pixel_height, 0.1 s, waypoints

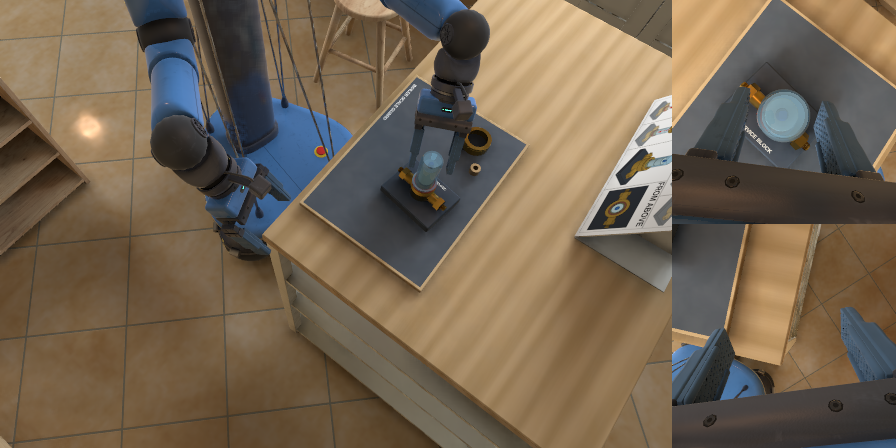R -92 806 357, 50 85 -15, -29 0 -96, 94. L 192 807 477, -12 83 -55, -98 -1 20, 58. Base. Camera 956, 2 92 40, 100 -2 0

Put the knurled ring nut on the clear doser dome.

R270220151500499500500 L439142176500500500500 B500500500
